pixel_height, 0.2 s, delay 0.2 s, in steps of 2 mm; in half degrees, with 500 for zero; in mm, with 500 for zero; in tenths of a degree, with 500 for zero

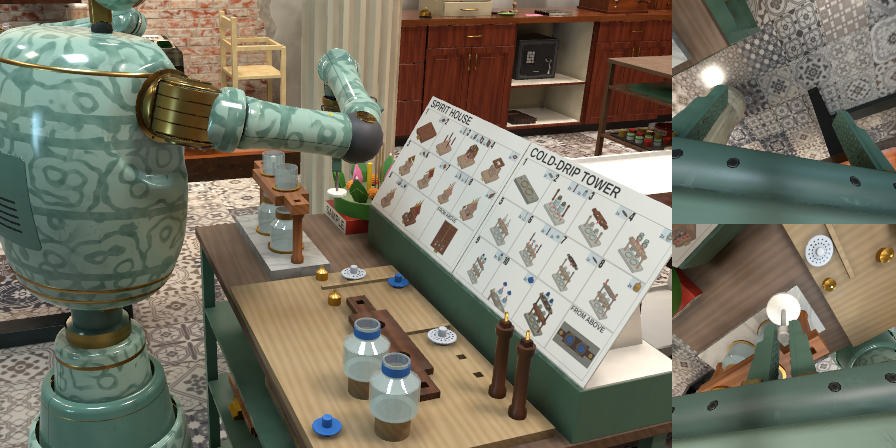R 15 508 1624, 0 100 0, -4 0 -100, 12. L -495 456 1885, 0 100 0, -96 0 29, 110. Base. Camera 1520, 1 37 93, 100 -2 0

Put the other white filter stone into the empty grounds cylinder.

R307131537500474501497 L132108532 B500500500
